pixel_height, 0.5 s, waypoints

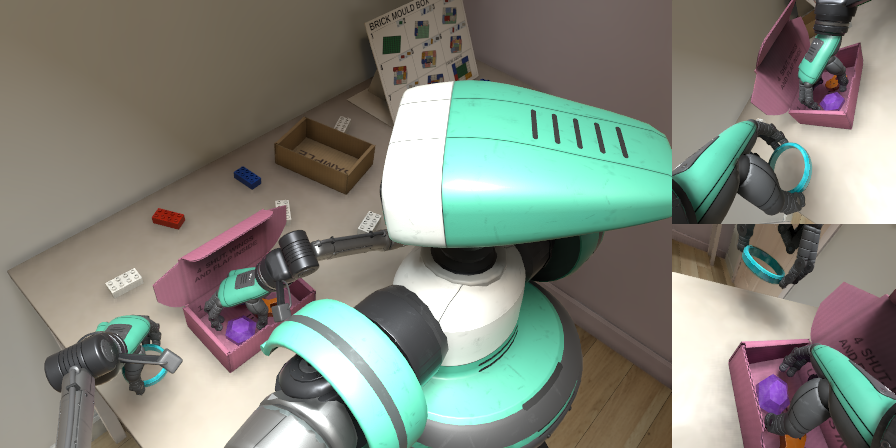R -133 910 594, -2 100 0, -100 -2 3, 61, tips 15 9 124, 24 85 125, 7 84 125, -10 41 63, -21 39 58. L -264 832 462, 1 100 2, 1 2 -100, 68, tips 16 -5 124, 24 -87 126, 7 -88 124, -10 -43 56, -22 -42 51. Base. Camera 945, 4 73 69, 100 -5 0

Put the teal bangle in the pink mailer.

R239307090500501500501t500500500i500500500m500500500r500500503l500500501 L144362113500500500485t502483499i499510500m500507499r500500500l501501501 B500500500
